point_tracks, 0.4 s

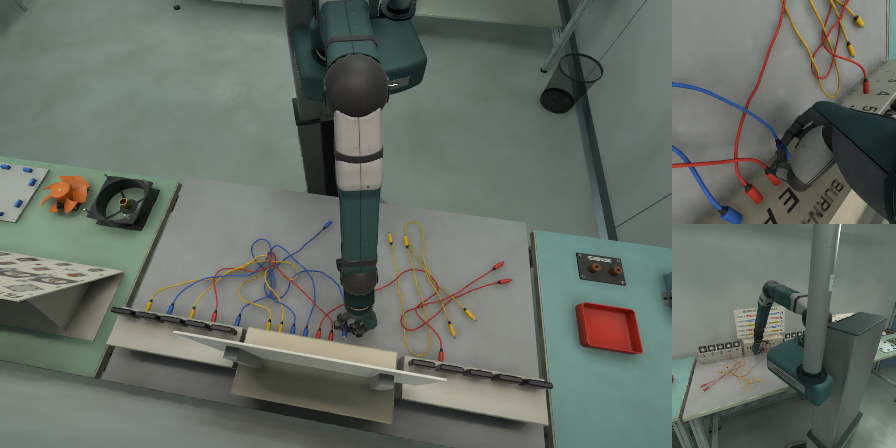R 20 271 868, -57 64 52, 82 38 43, 1, tips 18 34 106, 19 55 109, 7 45 63. Base. Camera 943, -1 -44 -90
0: (373.0, 306.5, 0.806)
1: (339.5, 329.9, 0.864)
2: (346.4, 332.0, 0.873)
3: (0.018, 0.034, 0.106)
4: (0.019, 0.055, 0.109)
5: (0.007, 0.045, 0.063)
base: (0.000, 0.000, 0.000)

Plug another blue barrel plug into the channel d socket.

0: (372.9, 306.4, 0.806)
1: (339.7, 330.0, 0.864)
2: (346.2, 331.9, 0.873)
3: (0.019, 0.047, 0.099)
4: (0.022, 0.039, 0.098)
